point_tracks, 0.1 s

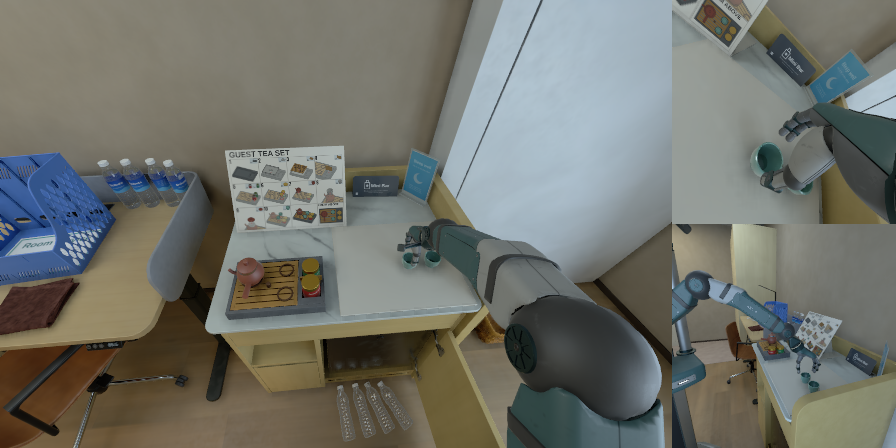R 244 92 796, 1 71 70, 8 -70 71, 62, tips 15 8 124, 24 85 125, 7 85 125. Base. Head 60 45. Camera 695, 0 -71 -70
0: (419.6, 225.3, 0.712)
1: (413.0, 262.2, 0.767)
2: (409.5, 242.2, 0.825)
3: (0.015, 0.008, 0.124)
4: (0.024, 0.085, 0.125)
5: (0.007, 0.085, 0.125)
base: (0.000, 0.000, 0.000)
head: (1.049, 0.779)

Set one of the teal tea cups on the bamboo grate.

0: (419.4, 226.3, 0.714)
1: (412.9, 263.0, 0.769)
2: (409.4, 242.9, 0.827)
head: (1.047, 0.779)
